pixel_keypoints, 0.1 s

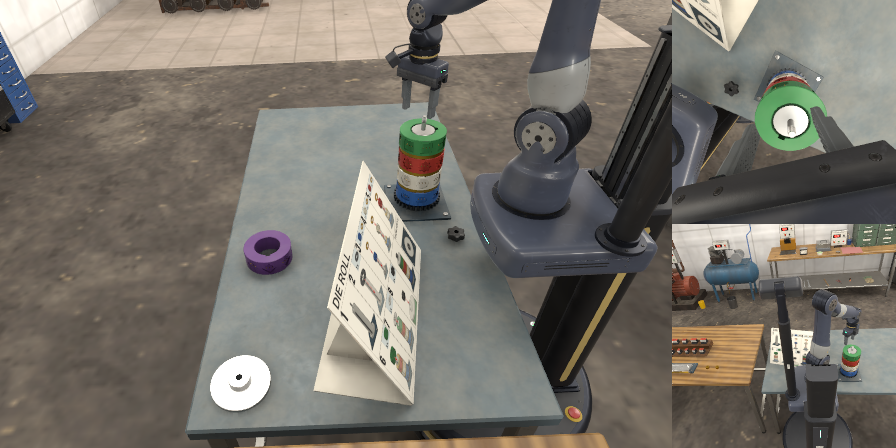R 201 -282 1088, 3 76 65, -71 -44 55, 64. Base. Camera 815, -4 -76 -65

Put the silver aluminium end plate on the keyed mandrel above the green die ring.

R571261465582344467553329467 B500500500
